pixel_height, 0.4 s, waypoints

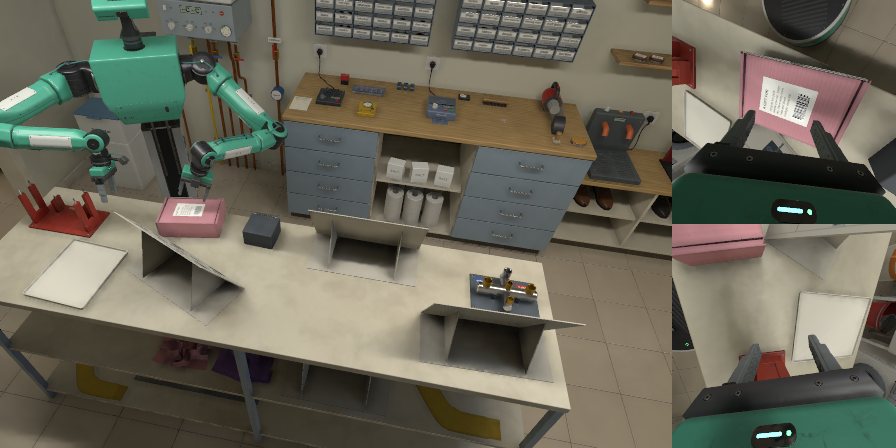R -813 1110 1272, 1 96 -28, 2 -28 -96, 70. L -520 1147 1328, -36 93 -2, 93 36 2, 82. Base. Camera 1308, 3 70 72, 100 -4 0

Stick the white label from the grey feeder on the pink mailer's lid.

R108193199499500500500 L183194162499500458500 B500500500
